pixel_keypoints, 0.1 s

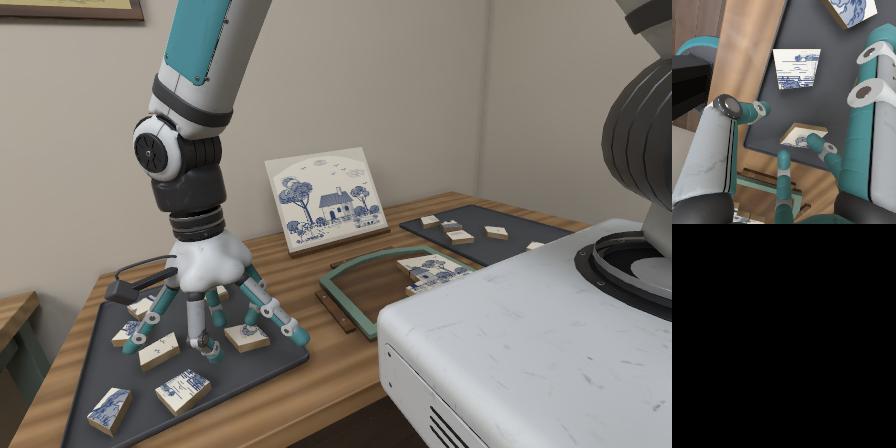R -152 150 434, 9 94 34, 4 -35 94, 61, tips 0 -38 147, 111 -36 131, 23 31 147, -23 31 147, -113 -37 129. Base. Camera 341, -9 -94 -34

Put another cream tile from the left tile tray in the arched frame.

R335571446340727445375660452t500500500i501500499m500500500r500500500l500500500 B500500500
